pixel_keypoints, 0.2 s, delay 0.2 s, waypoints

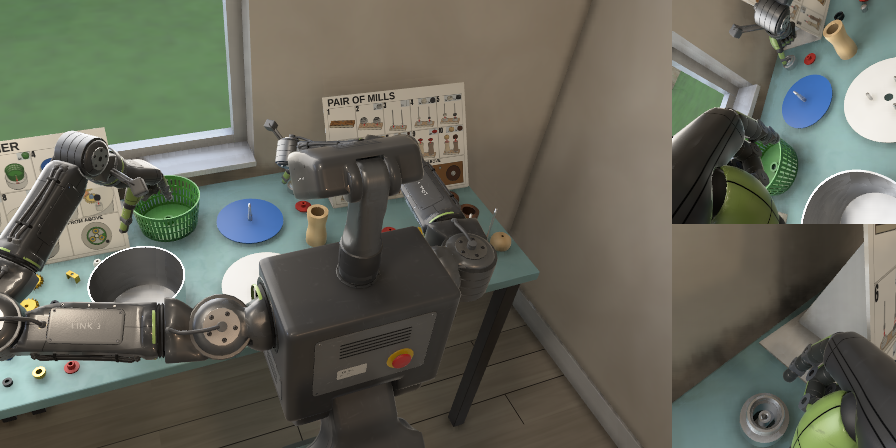R -107 -137 1643, -34 44 83, 75 -41 52, 46, tips 15 5 124, 15 88 126, 6 43 74, -10 40 66, -21 39 60. L -368 -26 1157, -14 70 70, -52 55 -65, 72, tips 15 12 123, 16 -105 124, 6 -44 74, -10 -40 66, -21 -39 60. Base. Camera 1079, 6 -74 -67

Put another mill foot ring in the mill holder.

R474391502451432501471418504t500500500i500500500m500500500r500500500l500500500 L307406501296496502328461499t500500500i500500500m500500501r500500501l500500500 B500500500
